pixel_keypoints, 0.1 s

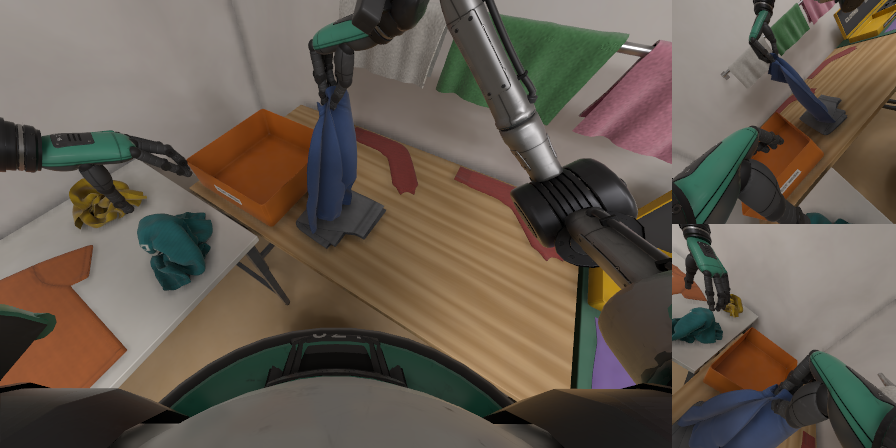R -16 -232 414, -14 46 87, -82 -55 16, 0, tips 17 34 125, 19 50 125, 4 47 125, -12 47 121, -28 49 109. L -332 -67 415, 13 44 89, -75 63 -20, 96, tips 15 12 123, 21 -105 124, 4 -106 125, -13 -107 122, -28 -104 102. Base. Head 0 54. Camera 574, 0 -54 -84

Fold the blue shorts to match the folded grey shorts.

R512171441505309455496302456t500523491i500485494m500494497r500500500l500500500 L249370500t500500500i500499500m500499500r500500500l500500500 B500500500
